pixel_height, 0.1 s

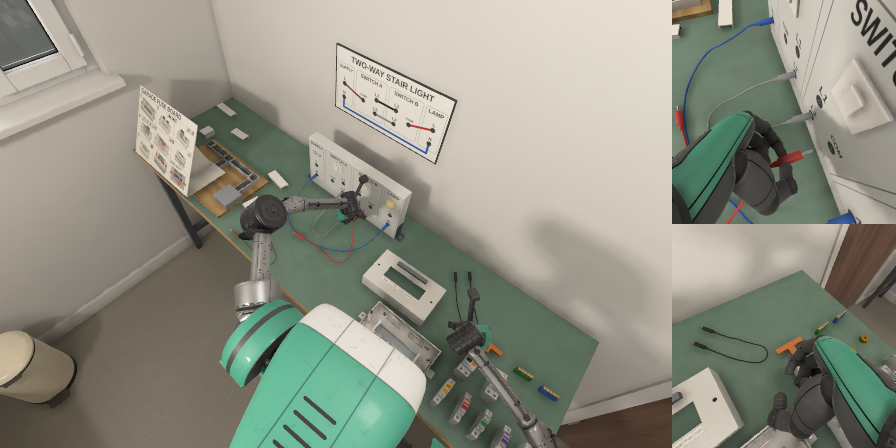R 375 970 361, -17 86 49, 96 26 -11, 14, tips 18 27 107, 17 68 108, 6 44 74, -10 40 66, -21 39 59. L 111 1066 820, 58 81 10, 69 -42 -60, 1, tips 18 -34 106, 19 -56 108, 7 -45 62, -11 -43 56, -22 -42 51. Base. Camera 1146, 2 80 59, 100 -2 0

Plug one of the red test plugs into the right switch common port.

R461326176t500499501i500500500m500500499r500500499l500500500 L354216081500497500499t501495498i501505498m500500500r500501500l500500500 B501500490
